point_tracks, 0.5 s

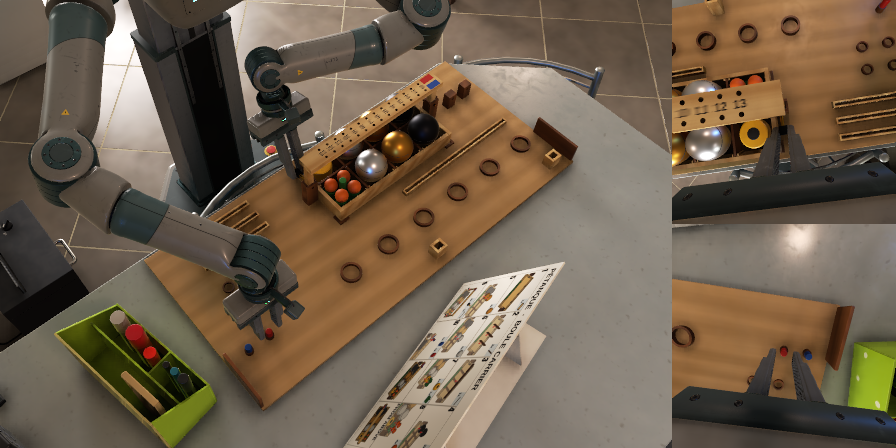R -131 196 1312, 0 52 85, -76 55 -34, 30. L -88 -119 1495, 18 69 70, -77 54 -33, 14. Base. Camera 2181, 0 -53 -85
0: (261.2, 298.1, 1.209)
1: (277.2, 317.2, 1.320)
2: (256.4, 332.9, 1.303)
10: (281.7, 125.4, 1.411)
11: (288.4, 172.7, 1.490)
12: (300.8, 164.7, 1.501)
base: (0.000, 0.000, 0.000)

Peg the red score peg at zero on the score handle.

0: (261.2, 298.0, 1.209)
1: (277.2, 317.2, 1.320)
2: (256.4, 332.8, 1.303)
10: (285.4, 128.9, 1.406)
11: (294.5, 174.5, 1.487)
12: (301.8, 169.8, 1.494)
